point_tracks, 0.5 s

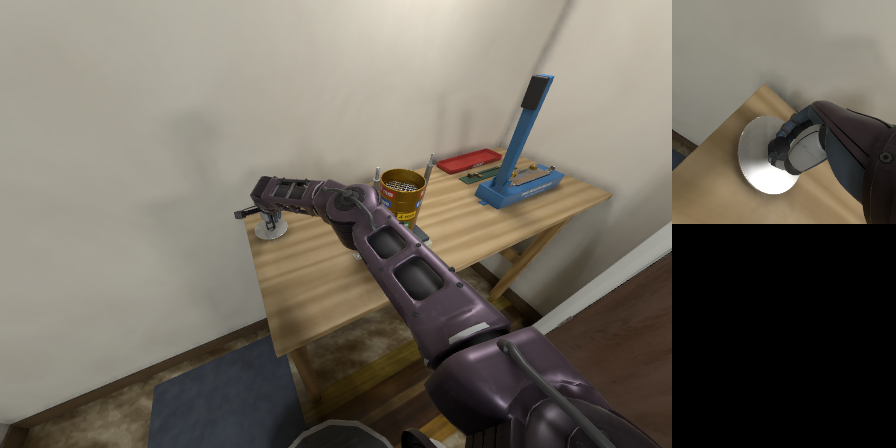R -210 2 710, 2 74 67, -41 -61 68, 21, tips 13 23 104, 18 56 106, 3 56 105, -11 51 102, -23 52 92. Base. Head -20 42. Camera 502, -1 -74 -67
0: (259.7, 192.0, 0.629)
1: (270.2, 227.6, 0.696)
2: (267.5, 219.8, 0.724)
3: (0.013, 0.023, 0.104)
4: (0.018, 0.056, 0.106)
5: (0.003, 0.056, 0.105)
6: (-0.011, 0.051, 0.102)
7: (-0.023, 0.052, 0.092)
base: (0.000, 0.000, 0.000)
head: (-0.350, 0.733)

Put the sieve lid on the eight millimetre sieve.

0: (263.7, 180.2, 0.603)
1: (273.7, 216.9, 0.675)
2: (271.9, 212.0, 0.692)
3: (0.015, 0.042, 0.097)
4: (0.017, 0.044, 0.102)
5: (0.004, 0.050, 0.103)
6: (-0.011, 0.050, 0.102)
7: (-0.023, 0.053, 0.092)
